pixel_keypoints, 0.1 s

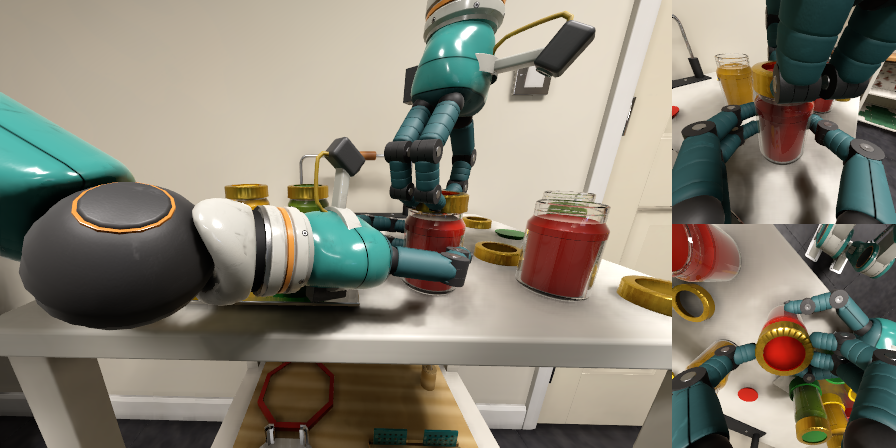R 104 -19 232, -2 96 26, -72 17 -68, 50, tips 0 -35 133, 12 32 131, -12 33 132. L 97 23 238, 85 3 52, 50 22 -84, 51, tips 0 33 145, 12 -35 146, -12 -34 146. Base. Camera 927, 0 -97 -25

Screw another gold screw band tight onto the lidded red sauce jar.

R615281511620474439575477588t500511498i500492499m500491499 L493534499614544529570519476t500459482i500536488m500535489 B500500500
